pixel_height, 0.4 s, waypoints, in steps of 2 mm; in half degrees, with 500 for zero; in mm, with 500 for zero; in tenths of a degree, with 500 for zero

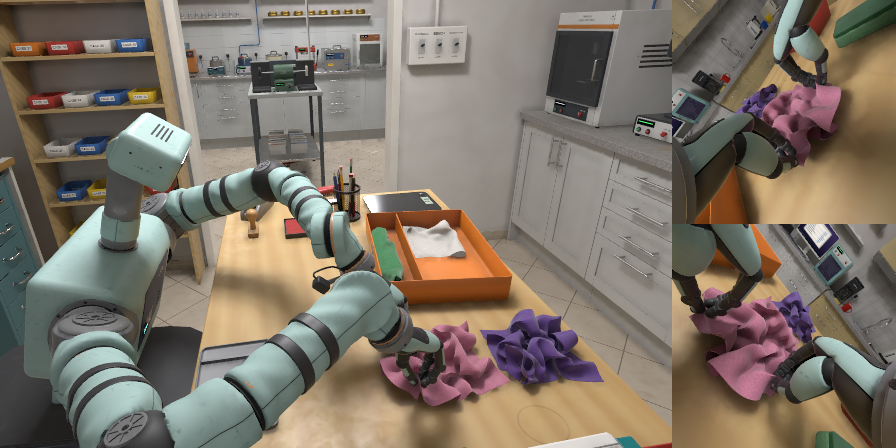R 112 500 515, 1 100 1, 95 -1 30, 0, tips 13 34 103, 17 45 104, 4 46 104. L 76 500 632, 2 100 0, -97 2 26, 0, tips 13 -33 104, 18 -45 105, 3 -46 105. Base. Camera 1448, -1 41 91, 100 3 0

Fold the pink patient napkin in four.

R405373481500500500500t501505498i500496498m500500500 L378318481500502500500t501492497i499507498m500502499 B500500500
